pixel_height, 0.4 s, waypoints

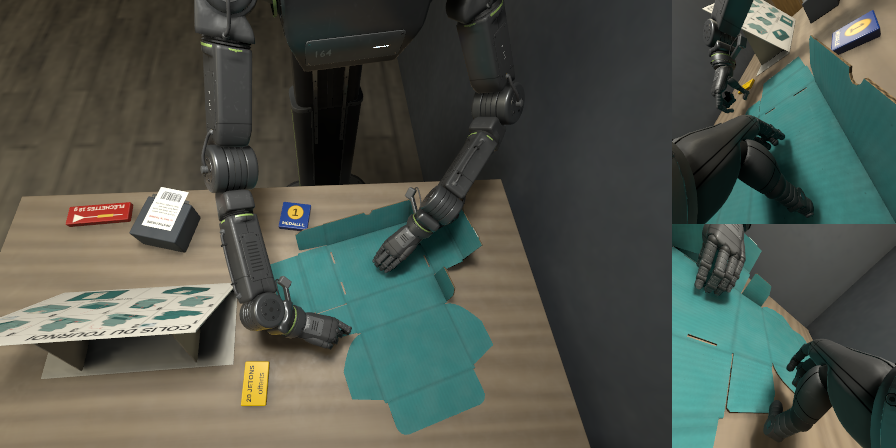R 23 794 100, 26 96 -5, 95 -26 -19, 28, tips 13 12 91, 13 68 93, 5 36 62, -9 34 55, -18 33 50. L 175 804 301, 0 100 1, 80 0 60, 80, tips 12 7 104, 18 -86 105, 3 -85 105, -10 -86 102, -24 -85 87. Base. Camera 829, 4 90 43, 100 -4 0

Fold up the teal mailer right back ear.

R331328035500500500504t500497500i500502499m500500501r500500500l500500500 L387253001499501500499t500500500i500500500m500500500r500500500
